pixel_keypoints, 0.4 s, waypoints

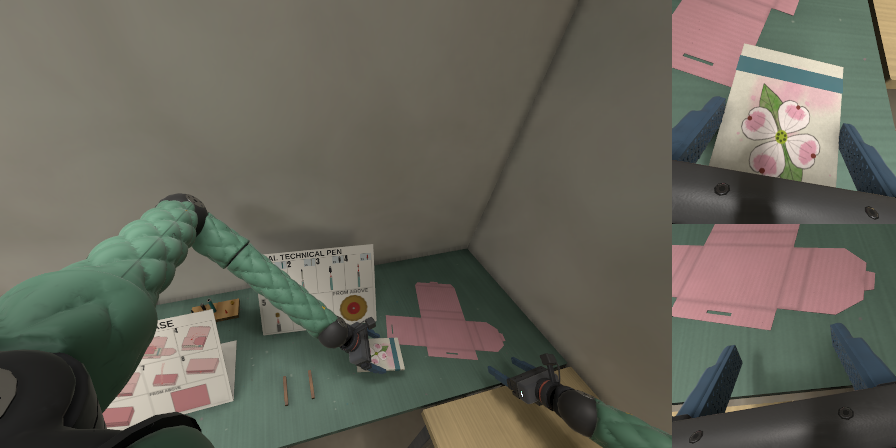R 516 437 790, -22 3 97, 96 -19 23, 80. L 137 415 832, 71 53 47, 4 64 -77, 99. Base. Camera 909, 0 -77 -64

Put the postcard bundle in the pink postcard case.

R705745501 L563644555588688553580642539 B500500500
